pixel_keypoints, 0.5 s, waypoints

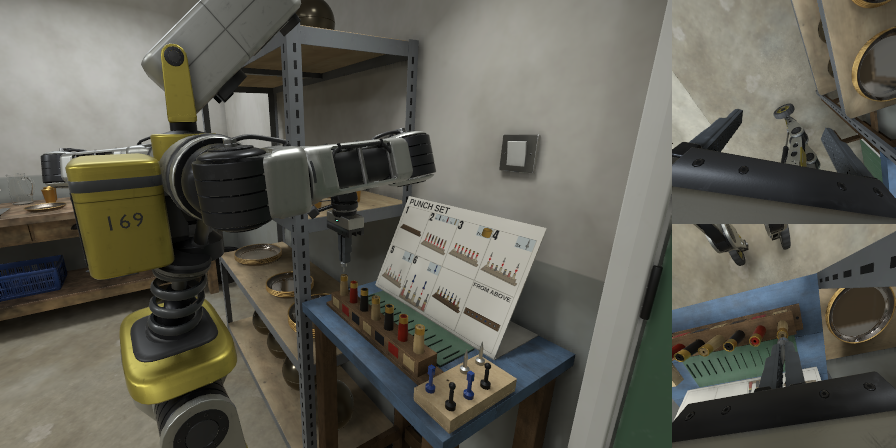R 24 89 902, 1 96 28, -51 -23 83, 6. L -449 50 1076, 1 96 28, 100 1 -8, 110. Base. Camera 482, -2 -96 -28

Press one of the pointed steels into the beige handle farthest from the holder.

R508488502509554506506551498 B500500500
